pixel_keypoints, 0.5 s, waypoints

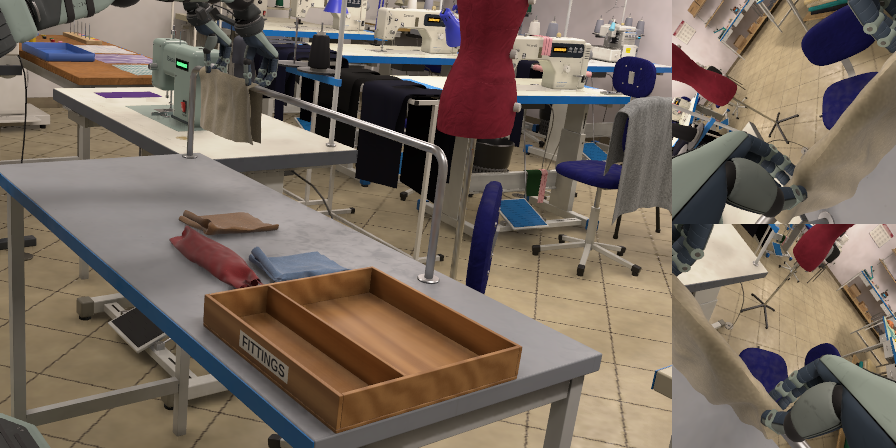R -183 -318 1941, -25 95 19, 76 7 64, 11, tips 12 26 105, 18 49 107, 3 49 106, -11 47 103. L -293 -372 2080, -21 96 21, -79 -4 -61, 12, tips 13 -26 105, 17 -51 106, 3 -51 106, -10 -49 103. Base. Camera 1354, 9 -95 -30

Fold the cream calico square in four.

R430210501414287502421290499t501510498i500490497m500495498r501498499 L387194500374269502382271498t501490497i500504499m500504499r500502499 B500500500
